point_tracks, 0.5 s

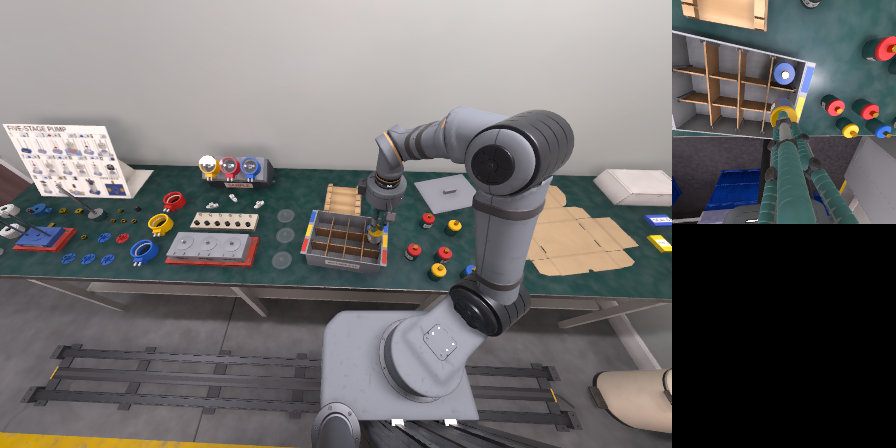R 133 7 730, 1 59 81, 72 -57 40, 15. Base. Head 0 54. Camera 765, 0 -58 -81
0: (381.5, 200.3, 0.633)
1: (372.4, 228.2, 0.723)
2: (379.2, 222.1, 0.737)
base: (0.000, 0.000, 0.000)
head: (0.000, 0.950)

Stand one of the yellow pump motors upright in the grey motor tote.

0: (380.2, 201.4, 0.640)
1: (372.5, 227.4, 0.733)
2: (376.5, 223.9, 0.741)
head: (-0.002, 0.950)
